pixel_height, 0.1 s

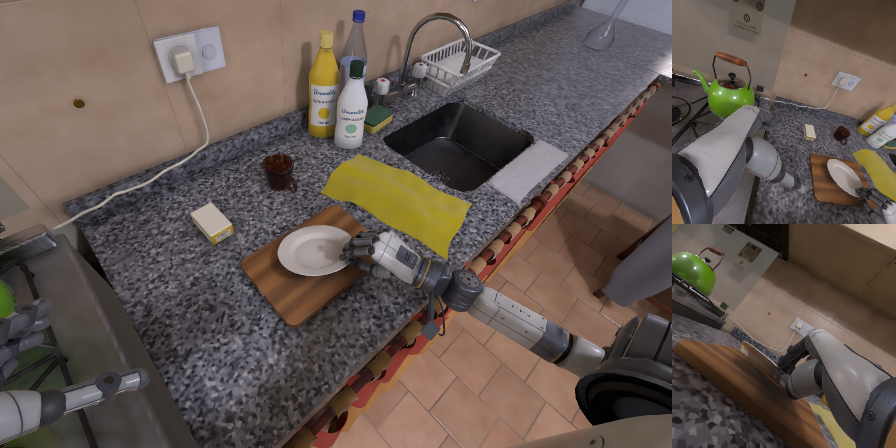R 63 547 368, -75 57 35, -51 -82 24, 0, tips 18 39 122, 21 52 125, 7 50 125, -12 48 121, -28 49 109. L -195 292 96, 36 60 71, 89 -1 -45, 96, tips 15 12 123, 21 -106 124, 4 -106 125, -13 -107 122, -28 -104 102. Camera 612, 6 77 64, 100 -7 0

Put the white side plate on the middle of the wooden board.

R346262045497500493500t499533482i498474485m499488493r500499500l500500500 L079345320
